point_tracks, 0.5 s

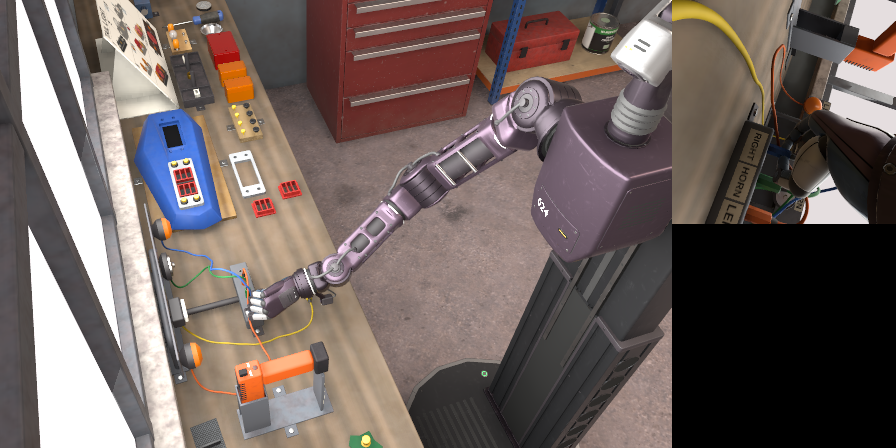R -186 168 1366, -88 2 48, -38 59 -71, 1, tips 12 29 89, 15 48 91, 6 38 52, -9 36 47, -18 35 42. Base. Camera 2039, 3 -66 -75
0: (294.9, 304.8, 1.308)
1: (249.2, 299.3, 1.374)
2: (244.5, 306.0, 1.359)
3: (0.012, 0.029, 0.089)
4: (0.015, 0.048, 0.091)
5: (0.006, 0.038, 0.052)
6: (-0.009, 0.036, 0.047)
7: (-0.018, 0.035, 0.042)
base: (0.000, 0.000, 0.000)

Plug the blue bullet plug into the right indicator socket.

0: (295.6, 306.0, 1.318)
1: (250.1, 300.7, 1.383)
2: (245.7, 307.2, 1.369)
3: (0.018, 0.048, 0.078)
4: (0.020, 0.028, 0.077)
7: (-0.018, 0.035, 0.043)
